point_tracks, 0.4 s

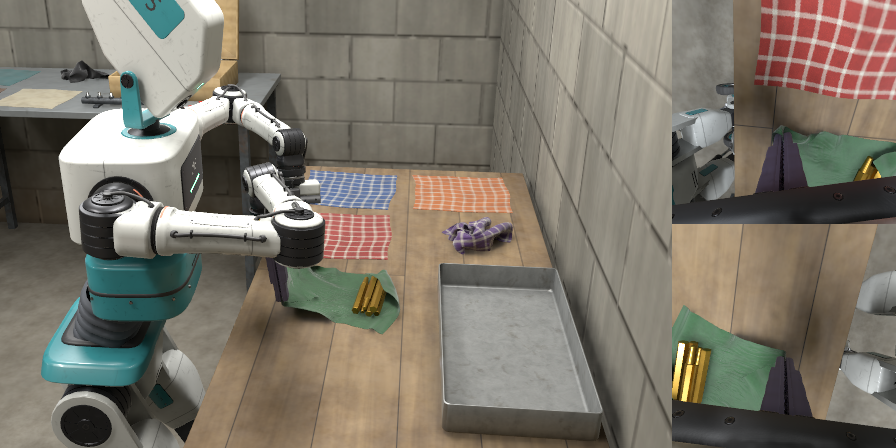R -114 148 1689, 13 91 40, -99 9 11, 2. L -99 66 1877, 2 97 25, 99 -6 15, 2. Base. Camera 876, 0 -91 -41
0: (271.7, 241.9, 1.642)
1: (286.1, 292.7, 1.688)
2: (275.8, 293.6, 1.691)
10: (290.8, 201.0, 1.847)
11: (297.4, 250.7, 1.878)
12: (288.1, 251.4, 1.875)
base: (0.000, 0.000, 0.000)

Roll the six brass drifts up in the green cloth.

0: (265.9, 252.6, 1.652)
1: (283.9, 302.2, 1.697)
2: (273.3, 303.7, 1.700)
10: (289.7, 206.0, 1.852)
11: (296.7, 255.4, 1.884)
12: (286.9, 256.1, 1.881)
